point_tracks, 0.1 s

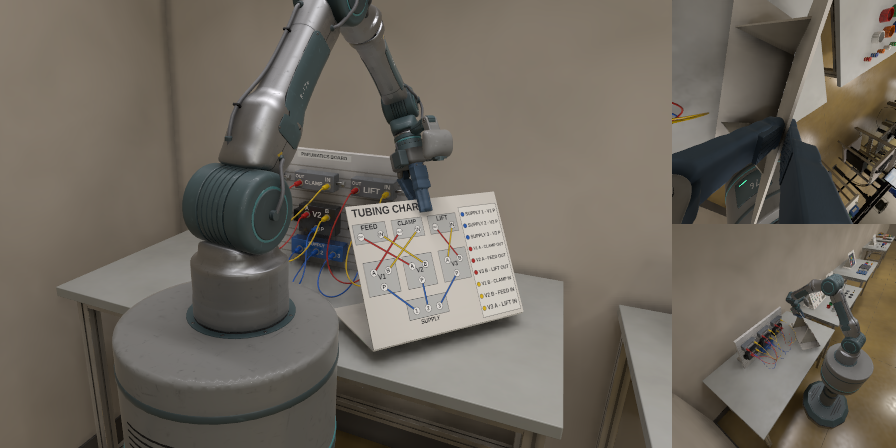R 201 -38 1137, 20 97 -15, 41 -22 -88, 2. Base. Camera 593, 3 -95 -31
0: (411.1, 156.4, 1.155)
1: (420.0, 207.4, 1.147)
2: (425.5, 204.9, 1.128)
base: (0.000, 0.000, 0.000)

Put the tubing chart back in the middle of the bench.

0: (408.6, 157.3, 1.140)
1: (415.1, 209.0, 1.128)
2: (419.2, 206.9, 1.109)
